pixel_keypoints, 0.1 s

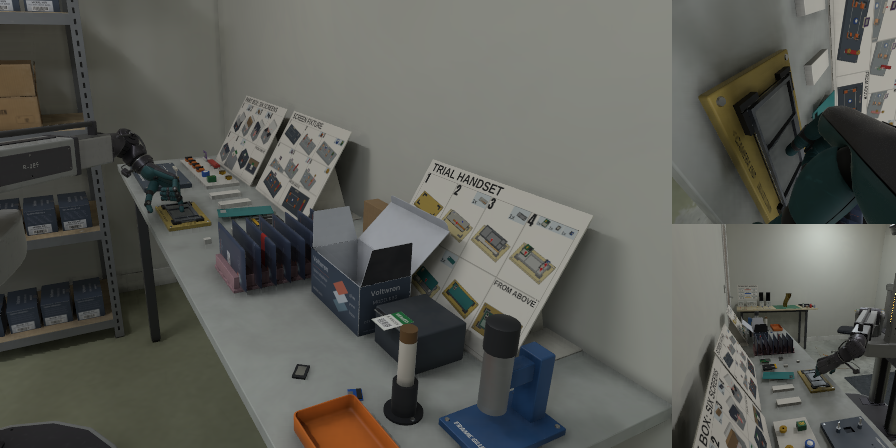R -493 -45 1578, 19 93 -32, 87 0 50, 48, tips 15 -1 122, 13 89 121, 7 36 87, -8 31 78, -18 32 70. Base. Camera 1345, 2 -94 -35

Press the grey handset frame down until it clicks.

R329420498319475497346476500t500500500i510511498m500500499r500500499l501500500
